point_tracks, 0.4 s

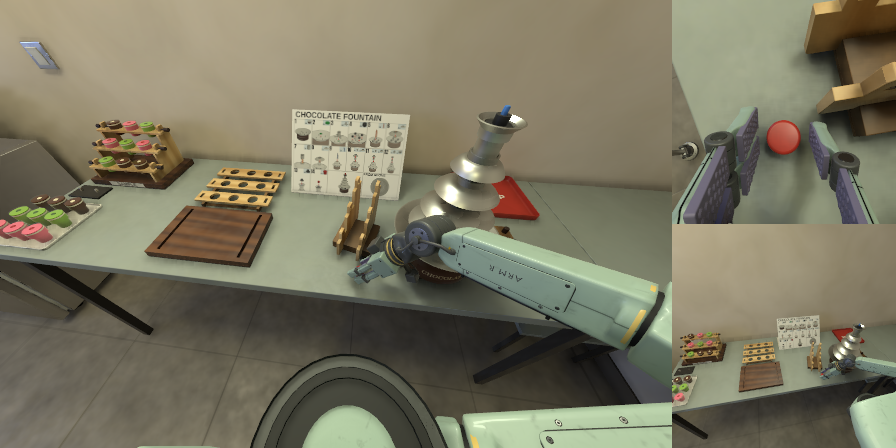R 70 122 611, -42 41 81, 53 -60 59, 42. Base. Camera 550, 0 -70 -71
0: (387.6, 254.6, 0.514)
1: (355.1, 276.2, 0.593)
2: (365.8, 259.7, 0.630)
base: (0.000, 0.000, 0.000)

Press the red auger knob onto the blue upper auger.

0: (387.7, 254.7, 0.514)
1: (357.5, 273.1, 0.600)
2: (364.1, 263.0, 0.622)
